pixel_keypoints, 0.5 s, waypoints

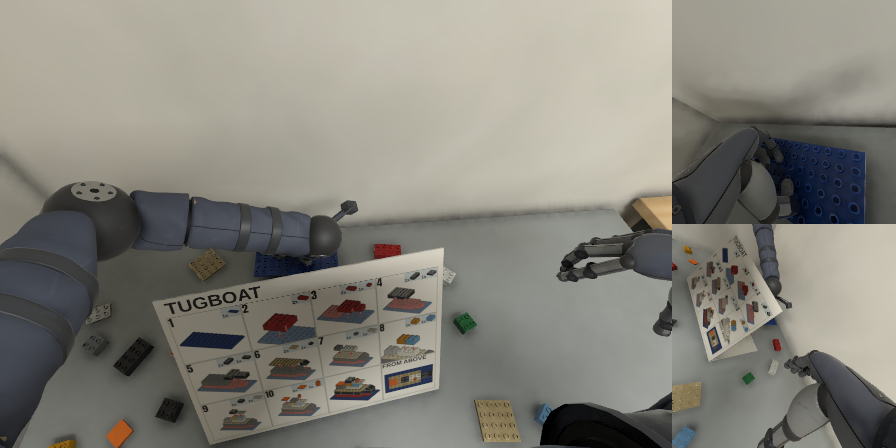R 370 100 423, 0 60 80, -74 -54 41, 96, tips 15 -12 123, 21 106 124, 4 106 125, -13 107 122, -28 104 102. L -95 76 745, 0 61 79, 75 53 -40, 15, tips 17 -25 107, 17 -67 108, 6 -44 64, -10 -42 57, -22 -41 52. Base. Camera 668, 0 -61 -79

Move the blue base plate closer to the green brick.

R851539499824654499729571500t500500500i500500500m500500500r500500500l500500500 L441442354452507376446498371t500490496i502511495m500499499r499499499l500500499 B500500500
